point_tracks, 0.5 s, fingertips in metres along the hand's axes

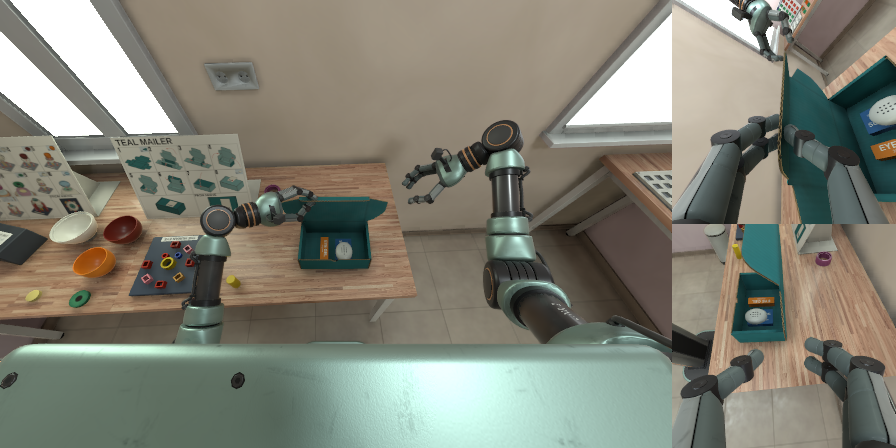R 219 -95 653, -67 40 63, 1 -84 54, 44, tips 0 -31 145, 12 30 147, -12 30 147. L -72 -64 622, 83 -26 49, 1 89 46, 0, tips 0 7 144, 12 -9 147, -12 -6 146. Base. Head 0 57. Camera 738, 0 -54 -84
0: (451.2, 167.8, 0.578)
1: (412.2, 199.1, 0.636)
2: (408.4, 182.3, 0.670)
3 thumb: (0.000, -0.031, 0.145)
4 index: (0.012, 0.030, 0.147)
5 middle: (-0.012, 0.030, 0.147)
10: (266.8, 209.7, 0.563)
11: (309.5, 203.1, 0.626)
12: (309.0, 196.4, 0.617)
13 thumb: (0.000, 0.007, 0.144)
14 index: (0.012, -0.009, 0.147)
15 middle: (-0.012, -0.006, 0.146)
base: (0.000, 0.000, 0.000)
head: (0.000, 1.001)

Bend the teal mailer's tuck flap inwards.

0: (451.0, 167.6, 0.579)
1: (412.0, 198.9, 0.637)
2: (408.2, 182.1, 0.671)
3 thumb: (0.000, -0.031, 0.146)
4 index: (0.012, 0.030, 0.146)
5 middle: (-0.012, 0.029, 0.146)
10: (272.8, 229.6, 0.614)
11: (310.7, 210.8, 0.655)
12: (310.0, 207.0, 0.638)
13 thumb: (0.000, -0.006, 0.138)
14 index: (0.012, 0.010, 0.139)
15 middle: (-0.012, 0.005, 0.141)
